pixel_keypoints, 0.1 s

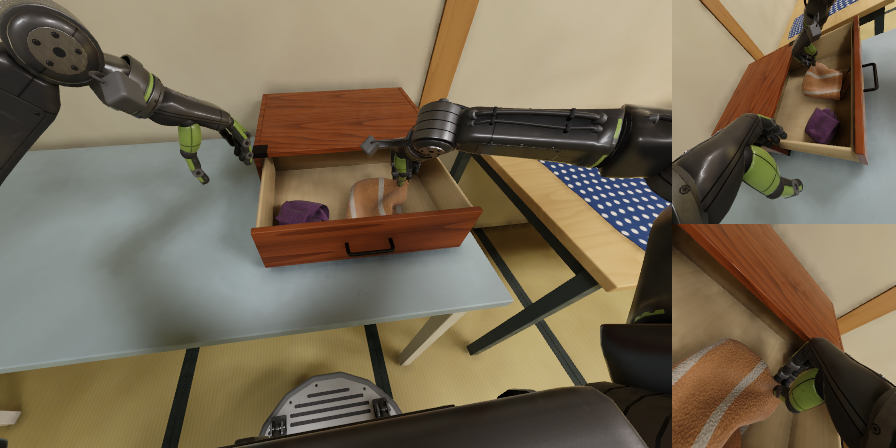R 153 -115 590, 11 58 81, -9 -80 59, 2, tips 14 32 124, 21 48 125, 4 49 127, -12 47 122, -27 48 110. L -198 -103 429, 0 65 76, -70 54 -47, 66, tips 15 -6 125, 21 -87 126, 4 -87 125, -13 -87 122, -28 -90 109. Base. Head -8 49. Camera 465, 0 -65 -76

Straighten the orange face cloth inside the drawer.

R571372532564437532562431524t507541479i498478488m501486492r500500500l500501500 L360307500364430497411397503t500500500i500500500m500500500r500500500l500500500 B500500500
